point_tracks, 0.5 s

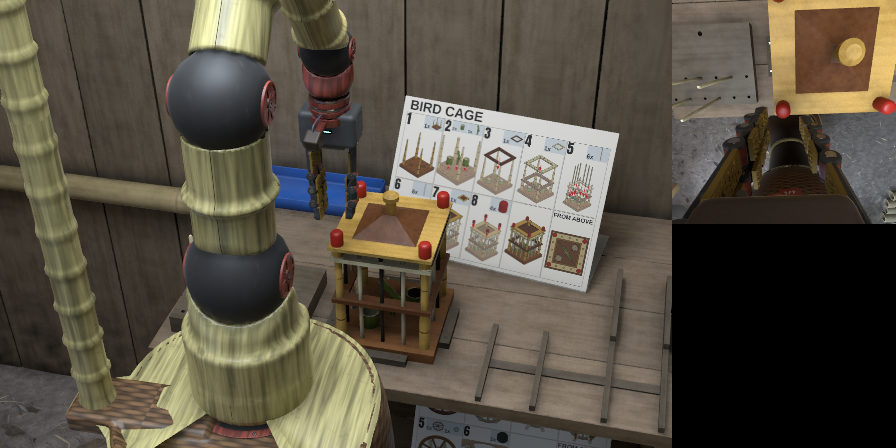R -1 -32 1701, 5 82 57, 96 12 -25, 36. Base. Camera 1261, -4 -81 -58
0: (330.8, 139.3, 1.632)
1: (317.8, 201.1, 1.708)
2: (350.9, 205.1, 1.694)
base: (0.000, 0.000, 0.000)

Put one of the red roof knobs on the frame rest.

0: (332.6, 171.0, 1.668)
1: (319.6, 229.8, 1.744)
2: (351.9, 234.2, 1.730)
